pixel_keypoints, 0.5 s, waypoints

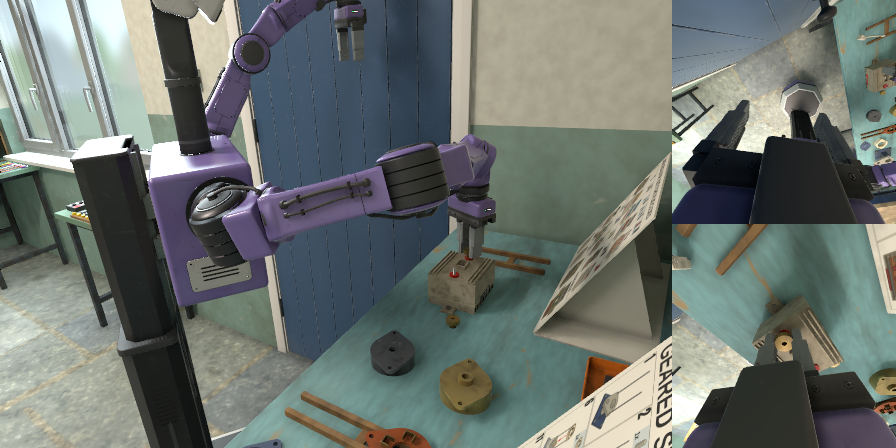R 297 56 998, 8 92 37, 46 30 -83, 24. L 42 -461 1234, 8 92 38, 34 33 -88, 94. Base. Camera 543, -8 -92 -37

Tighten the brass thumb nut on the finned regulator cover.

R634460500632533491632539510 L511177500 B500500500
